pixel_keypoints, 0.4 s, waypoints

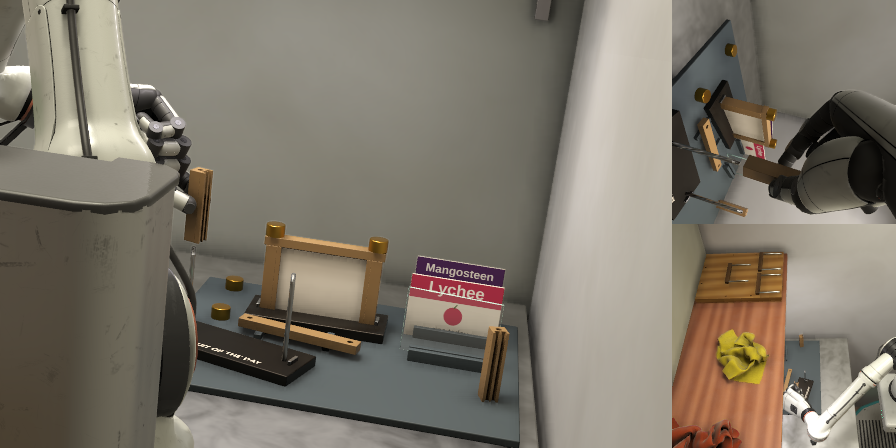R -187 -29 1370, 76 63 -15, 37 -24 90, 0, tips 21 64 177, 22 101 177, 9 64 89, -14 61 80, -32 59 72. Base. Camera 563, 12 -96 -27

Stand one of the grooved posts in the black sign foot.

R275382503343474502351468502t500509497i501491499m500500500r500500500l501500501 B500500500
